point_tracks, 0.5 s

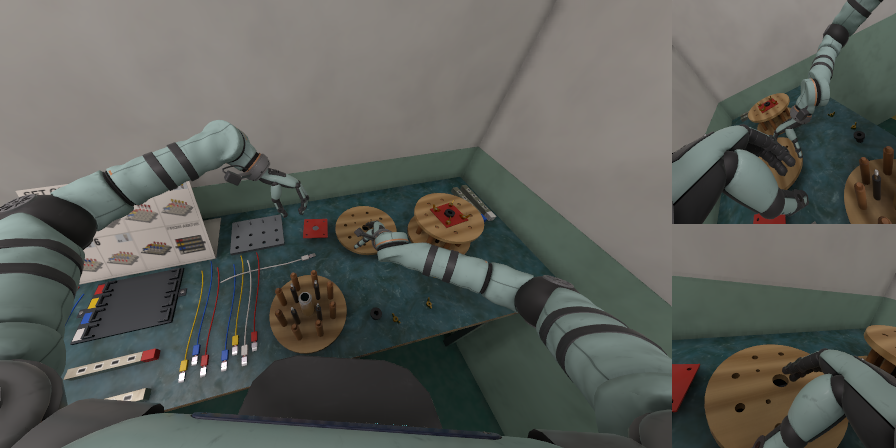R 90 37 736, -50 30 81, 50 -66 55, 81, tips 12 -10 103, 20 88 105, 5 90 105. L -107 -32 556, 12 86 50, -95 25 -20, 27, tips 13 -20 105, 21 -59 105, 6 -59 105. Base. Head 3 49. Camera 662, 0 -65 -76
0: (387.4, 223.4, 0.638)
1: (355.4, 245.4, 0.708)
2: (368.8, 224.2, 0.764)
3: (0.012, -0.010, 0.103)
4: (0.020, 0.088, 0.105)
5: (0.005, 0.090, 0.105)
10: (280.1, 162.0, 0.496)
11: (282.4, 212.4, 0.551)
12: (300.9, 207.9, 0.560)
13: (0.013, -0.020, 0.105)
14: (0.021, -0.059, 0.105)
15: (0.006, -0.059, 0.105)
base: (0.000, 0.000, 0.000)
head: (0.052, 0.848)

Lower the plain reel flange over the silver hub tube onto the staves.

3: (0.012, -0.011, 0.103)
4: (0.020, 0.089, 0.105)
10: (269.5, 121.4, 0.563)
11: (287.8, 168.7, 0.604)
12: (299.6, 160.6, 0.628)
